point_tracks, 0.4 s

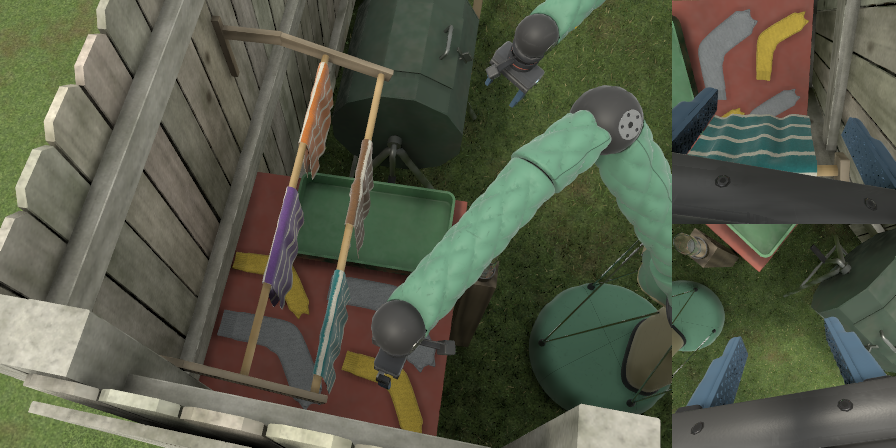R 400 -320 1514, -10 36 93, -69 -70 20, 69. L 119 253 1210, 8 41 91, -43 84 -34, 110. Base. Camera 1820, -8 -41 -91
0: (519.8, 60.0, 1.402)
1: (515.1, 102.1, 1.505)
2: (487.7, 77.8, 1.522)
10: (397.2, 339.4, 1.101)
11: (383.3, 385.7, 1.189)
12: (409.8, 324.2, 1.232)
base: (0.000, 0.000, 0.000)

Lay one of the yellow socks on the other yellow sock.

0: (520.0, 65.6, 1.423)
1: (508.2, 108.1, 1.523)
2: (491.0, 80.1, 1.545)
10: (397.1, 339.1, 1.102)
11: (383.2, 385.4, 1.189)
12: (409.7, 323.9, 1.233)
